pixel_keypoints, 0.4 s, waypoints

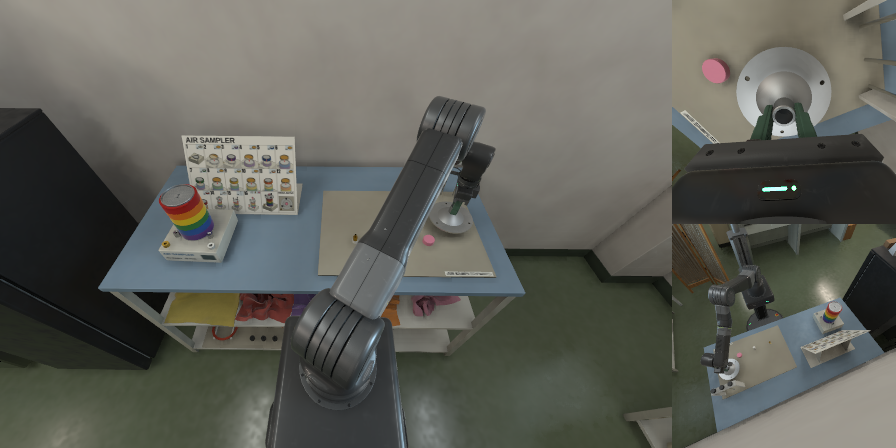R 435 -58 992, 0 65 76, 38 -70 60, 29. Base. Head 1 49. Camera 1571, 0 -65 -76

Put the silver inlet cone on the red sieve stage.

R593424453582470460585459454 E499500
